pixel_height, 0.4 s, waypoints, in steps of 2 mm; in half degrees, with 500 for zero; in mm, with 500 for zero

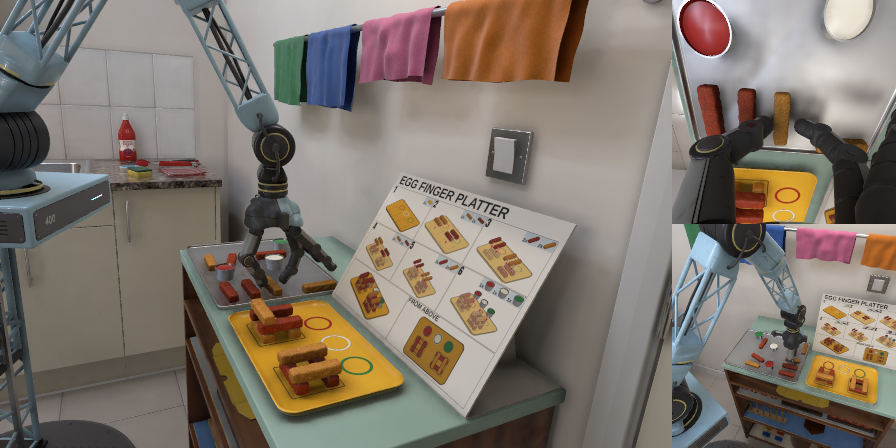R -114 380 935, 2 100 1, 87 -2 49, 25, tips 0 -25 176, 30 125 157, 0 23 178, -30 125 157. Camera 1277, 1 27 96, 100 -5 0

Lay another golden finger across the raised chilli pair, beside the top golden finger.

R274275447500499500499t500500500i500499500m500499500r500501500
